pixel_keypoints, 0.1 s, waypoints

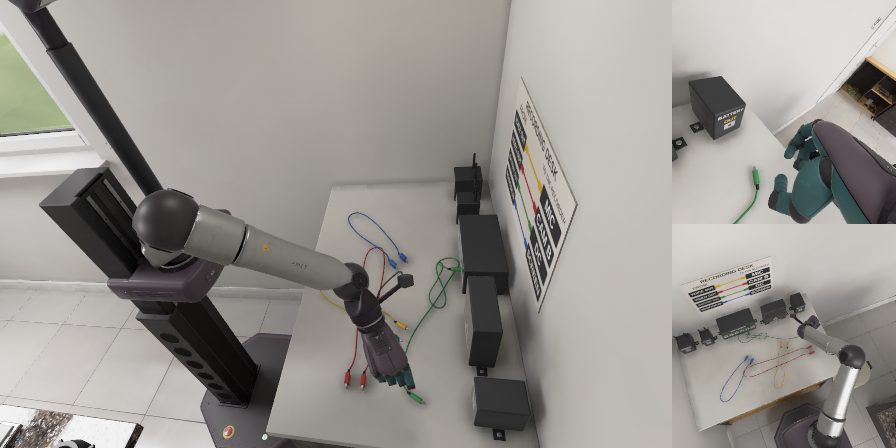R 147 313 787, 37 65 66, 25 62 -75, 12, tips 17 28 106, 17 66 108, 6 43 74, -10 40 66, -21 39 60. Base. Camera 911, -18 -71 -68

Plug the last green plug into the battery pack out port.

R548681523565707517567733512t500499500i501500500m500500500r500500500l500500499 B500500500
